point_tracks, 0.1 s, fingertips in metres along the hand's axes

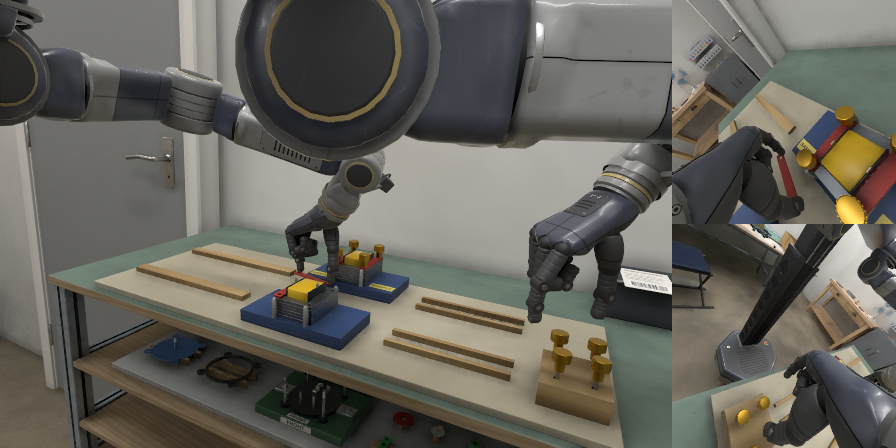R 265 98 501, -5 97 23, -98 0 -22, 46, tips 15 5 124, 15 88 125, 6 44 74, -10 40 66, -22 39 59. L -40 86 822, -4 97 23, 74 19 -65, 42, tips 15 -7 124, 15 -85 125, 6 -44 64, -10 -41 57, -22 -41 52. Base. Camera 329, 4 -97 -23
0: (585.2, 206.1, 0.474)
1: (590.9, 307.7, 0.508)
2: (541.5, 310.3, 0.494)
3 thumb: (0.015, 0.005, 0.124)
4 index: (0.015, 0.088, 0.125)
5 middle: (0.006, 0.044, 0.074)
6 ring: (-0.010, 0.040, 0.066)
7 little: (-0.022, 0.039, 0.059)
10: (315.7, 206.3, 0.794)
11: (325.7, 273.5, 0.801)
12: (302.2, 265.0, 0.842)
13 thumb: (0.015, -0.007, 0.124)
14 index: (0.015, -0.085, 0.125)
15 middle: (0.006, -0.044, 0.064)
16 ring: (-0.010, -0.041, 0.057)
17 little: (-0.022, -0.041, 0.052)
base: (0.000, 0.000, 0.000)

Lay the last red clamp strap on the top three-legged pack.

0: (585.2, 206.2, 0.474)
1: (590.7, 307.8, 0.508)
2: (541.7, 310.4, 0.494)
5 middle: (0.007, 0.044, 0.075)
6 ring: (-0.010, 0.040, 0.065)
7 little: (-0.021, 0.039, 0.060)
10: (319.2, 188.3, 0.765)
11: (324.6, 257.5, 0.775)
12: (309.5, 250.7, 0.811)
13 thumb: (0.016, -0.029, 0.122)
14 index: (0.017, -0.063, 0.123)
16 ring: (-0.010, -0.042, 0.056)
17 little: (-0.021, -0.041, 0.051)
